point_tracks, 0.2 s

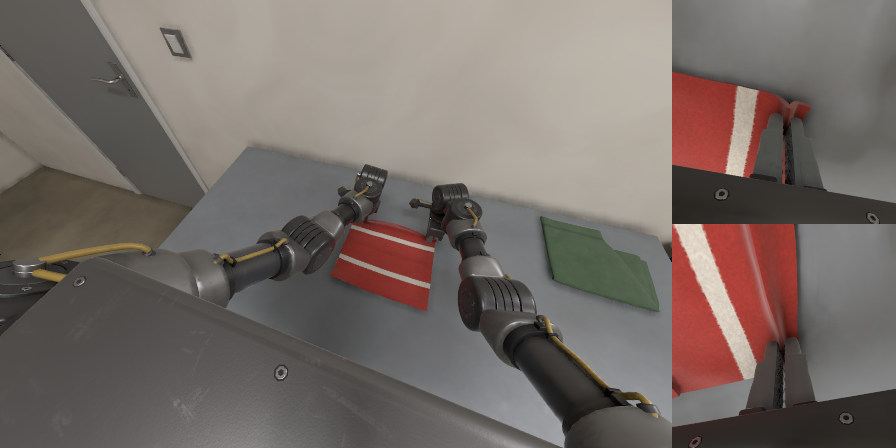R 324 47 828, 5 59 81, 35 -77 54, 4. L 92 -18 875, -8 55 83, 36 -77 54, 5. Base. Head 20 54. Camera 1518, 0 -58 -81
0: (438.9, 215.5, 0.731)
1: (428.0, 239.5, 0.821)
2: (428.9, 233.9, 0.834)
10: (366.3, 197.1, 0.775)
11: (361.2, 215.5, 0.882)
12: (359.2, 220.6, 0.869)
base: (0.000, 0.000, 0.000)
head: (0.350, 0.948)

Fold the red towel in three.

0: (441.0, 214.1, 0.712)
1: (429.6, 237.4, 0.806)
2: (430.6, 232.6, 0.816)
10: (365.5, 195.3, 0.756)
11: (360.7, 213.8, 0.863)
12: (359.0, 218.1, 0.853)
head: (0.347, 0.948)
